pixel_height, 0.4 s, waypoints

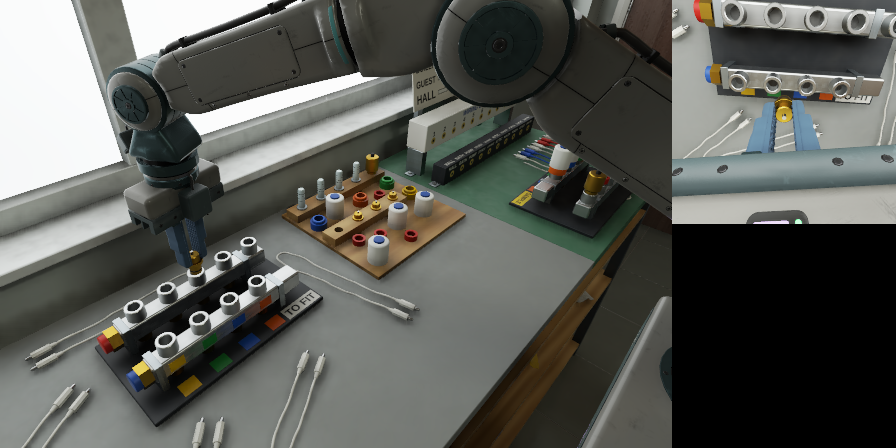R -202 377 463, -1 100 0, 55 1 83, 16. Base. Camera 571, 0 58 82, 100 0 0

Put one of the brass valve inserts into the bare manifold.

R151301157500495500484 B500500500
